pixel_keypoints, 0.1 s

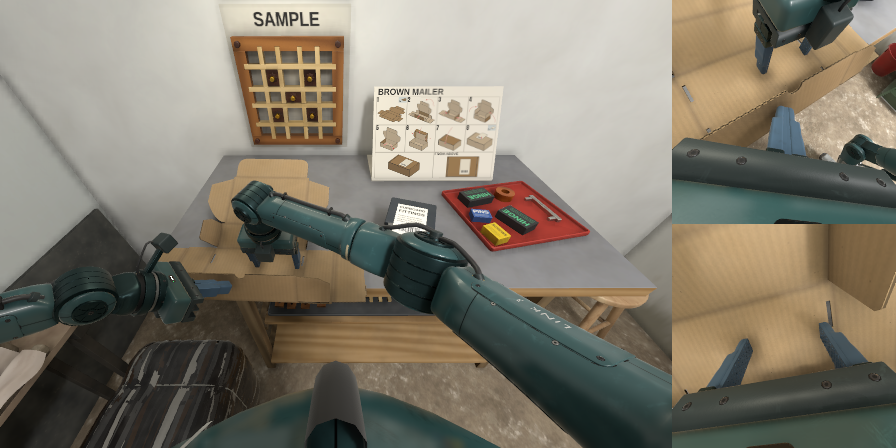R -140 91 624, 1 62 79, 100 3 -4, 85. L -227 128 528, 55 15 82, 69 48 -54, 0. Base. Head 0 42. Camera 1351, 0 -74 -67

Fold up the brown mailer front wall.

R431519520419561516464563516 L326574558392583537388572538 B500500500
